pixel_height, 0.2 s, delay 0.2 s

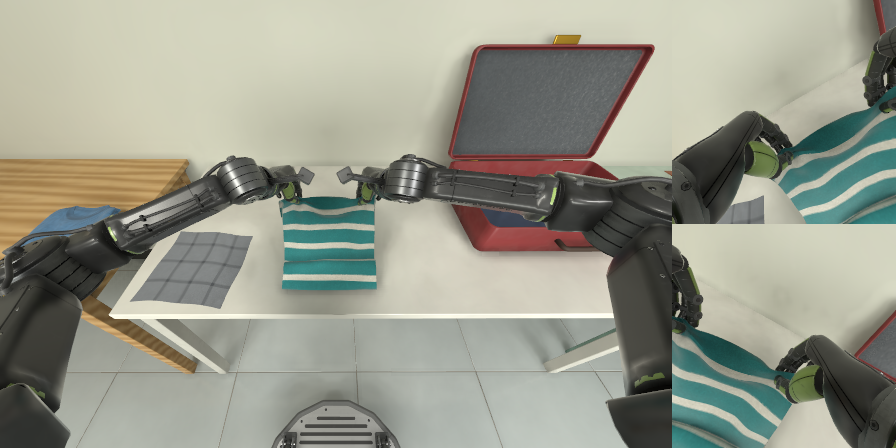R 67 405 476, -20 96 20, 1 -21 98, 1, tips 18 43 122, 21 59 126, 4 58 126, -13 52 122, -28 53 109. L -104 400 475, 19 96 22, -1 23 -97, 2, tips 17 -43 122, 21 -59 126, 4 -60 126, -12 -53 122, -28 -55 109. Base. Head 0 46. Camera 626, 0 72 69, 100 0 0

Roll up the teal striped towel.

R363179281514500500499t499511496i499489496m500495497r500500500l500500500 L292177287514500500498t500490496i499510496m501507497r500499500l500500500 E500500
